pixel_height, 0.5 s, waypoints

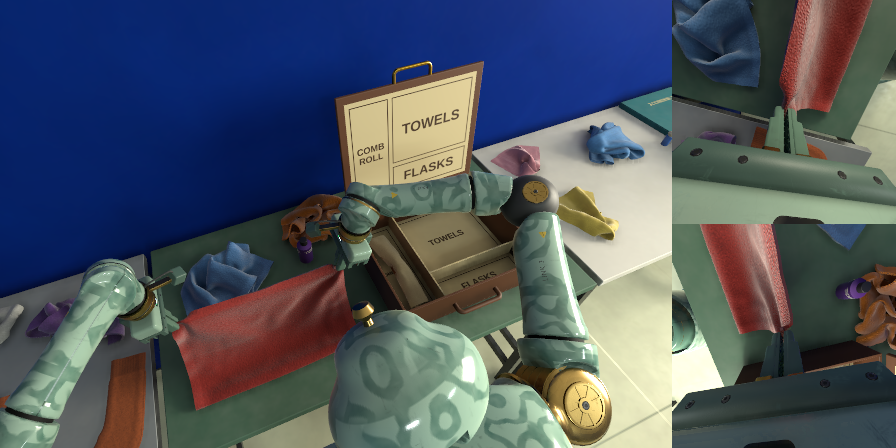R -24 727 513, -24 97 4, -37 -13 92, 3. L -378 728 370, 8 98 17, 38 13 -92, 4. Base. Camera 924, -3 75 66, 100 5 0

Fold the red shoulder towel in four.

R333258165494501497501 L174315163494500498496 B500500500
